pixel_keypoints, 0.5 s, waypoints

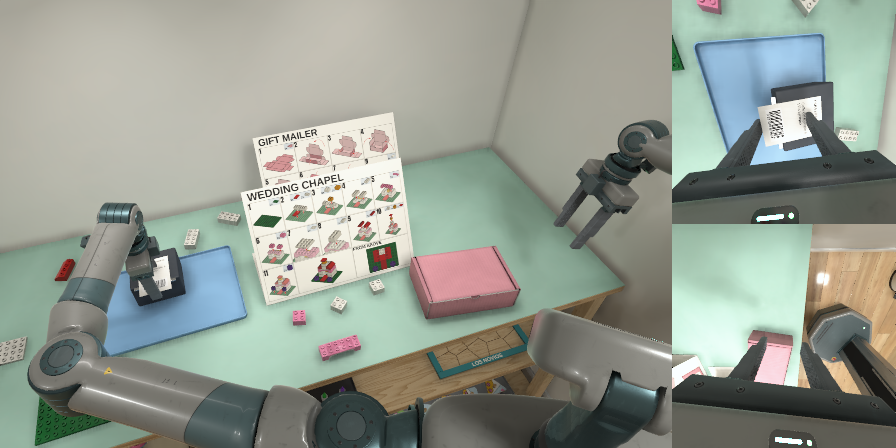R 543 20 1080, -24 72 65, 17 69 -71, 62. L -456 139 1157, -6 57 82, -34 -79 52, 80. Base. Camera 987, -1 -72 -70

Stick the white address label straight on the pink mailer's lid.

R761453500 L299524489311538490317588490 B500500500
